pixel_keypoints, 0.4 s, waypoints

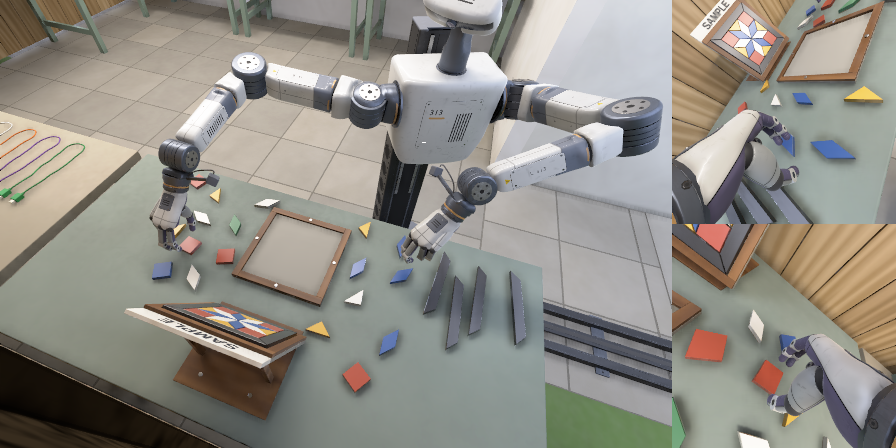R -410 35 916, -2 62 78, -38 72 -58, 53, tips 15 12 125, 24 81 126, 6 81 125, -10 40 66, -22 39 59. L 210 70 875, -4 63 77, 84 -40 37, 42, tips 15 -18 124, 24 -76 125, 6 -76 125, -10 -41 66, -21 -39 60. Base. Camera 786, 3 -63 -78

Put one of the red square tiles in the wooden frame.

R336481503359511499343537505t500500500i500501500m500500500r500500500l500500500 L593497497592531499573551495t500499500m500500500r500500500l501500500 B500500500
